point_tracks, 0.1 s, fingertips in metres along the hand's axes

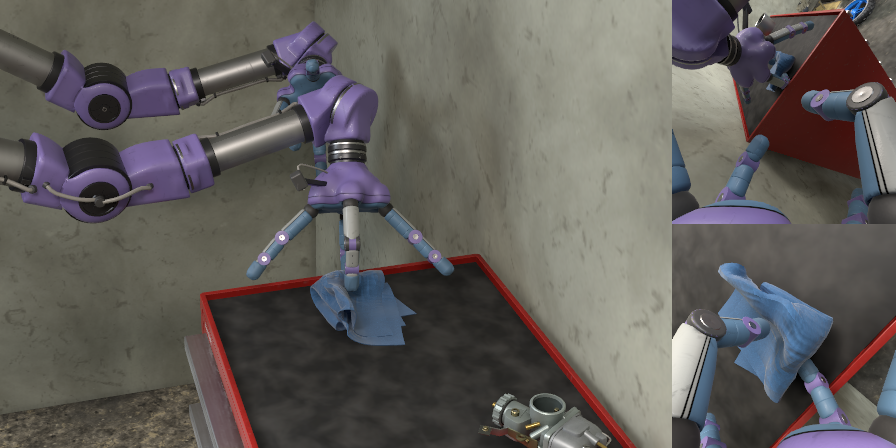R 22 87 1693, 2 99 -12, -4 12 99, 47, tips 0 -34 179, 146 0 157, 0 33 178, -146 0 157. L -30 -145 1931, 7 70 -71, -100 9 -1, 60, tips 0 40 179, 146 0 157, 0 -40 179, -146 0 158. Camera 905, 0 -88 -47
0: (347.4, 201.8, 1.708)
1: (350.6, 278.7, 1.660)
2: (348.2, 282.0, 1.727)
3 thumb: (0.000, -0.034, 0.179)
4 index: (0.146, 0.000, 0.157)
5 middle: (0.000, 0.033, 0.178)
6 ring: (-0.146, 0.000, 0.157)
10: (314.1, 96.1, 2.016)
11: (294.8, 141.0, 1.931)
12: (340.7, 137.1, 1.931)
13 thumb: (0.000, 0.040, 0.179)
14 index: (0.146, 0.000, 0.157)
15 middle: (0.000, -0.040, 0.179)
16 ring: (-0.146, 0.000, 0.158)

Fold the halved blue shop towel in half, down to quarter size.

0: (347.2, 201.4, 1.708)
1: (350.9, 278.3, 1.657)
2: (348.0, 281.5, 1.731)
4 index: (0.146, 0.000, 0.158)
5 middle: (-0.001, 0.039, 0.180)
6 ring: (-0.145, 0.000, 0.157)
10: (314.1, 96.1, 2.017)
11: (294.5, 141.0, 1.931)
12: (340.9, 137.1, 1.931)
